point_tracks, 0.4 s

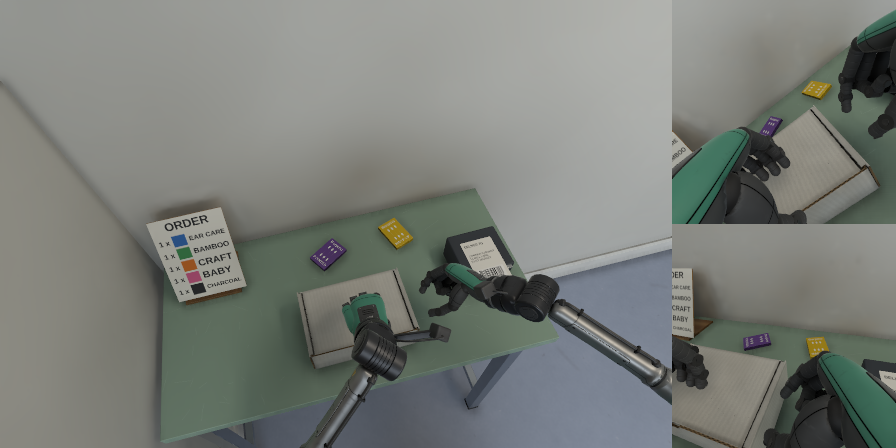R 192 157 869, -56 60 57, -24 -78 58, 23, tips 15 21 124, 15 73 125, 7 44 74, -9 40 66, -21 39 59. L 79 202 835, 11 52 85, 19 83 -53, 48, tips 15 -15 124, 21 -79 125, 4 -78 125, -13 -79 122, -27 -80 109. Base. Camera 933, -8 -58 -81
0: (471.1, 267.5, 0.801)
1: (431.7, 308.1, 0.857)
2: (424.2, 289.8, 0.882)
3: (0.015, 0.021, 0.124)
4: (0.015, 0.073, 0.125)
5: (0.007, 0.044, 0.074)
6: (-0.009, 0.040, 0.066)
7: (-0.021, 0.039, 0.059)
10: (372.7, 303.3, 0.734)
11: (378.8, 341.4, 0.818)
12: (370.5, 308.6, 0.853)
13: (0.015, -0.015, 0.124)
14: (0.021, -0.079, 0.125)
15: (0.004, -0.078, 0.125)
16: (-0.013, -0.079, 0.122)
17: (-0.027, -0.080, 0.109)
base: (0.000, 0.000, 0.000)

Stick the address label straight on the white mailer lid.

0: (470.8, 267.6, 0.802)
1: (431.6, 308.3, 0.858)
2: (423.9, 289.8, 0.883)
4: (0.015, 0.072, 0.125)
5: (0.007, 0.044, 0.075)
6: (-0.009, 0.040, 0.065)
10: (336.8, 304.0, 0.723)
11: (362.2, 337.9, 0.804)
12: (352.2, 305.3, 0.841)
15: (0.004, -0.079, 0.125)
